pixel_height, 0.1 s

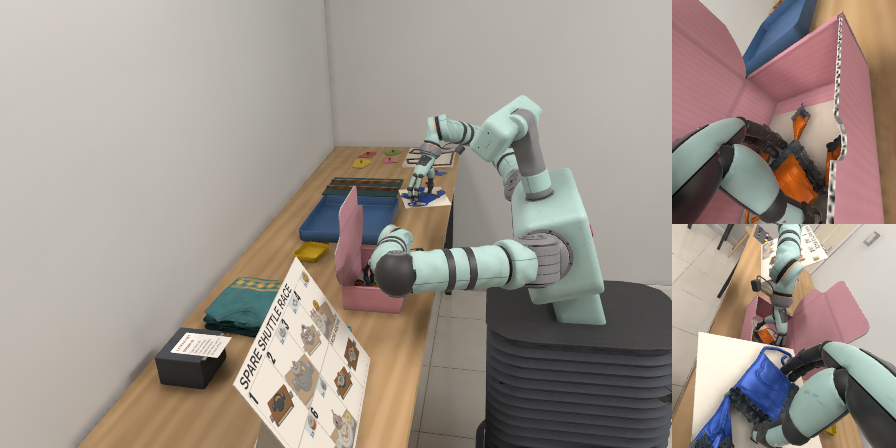R 220 623 1605, 0 100 0, -69 0 -72, 60, tips 12 6 105, 18 78 105, 4 80 105. L 68 805 1392, -1 100 0, 51 1 -86, 67, tips 13 0 104, 18 -80 105, 3 -80 105. Base. Camera 821, -3 40 92, 100 6 0

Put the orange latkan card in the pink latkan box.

R422193197500500500485t501509500i499492501m500499500 L378285016500500500502t500501500i500500500m500499500 B500500500
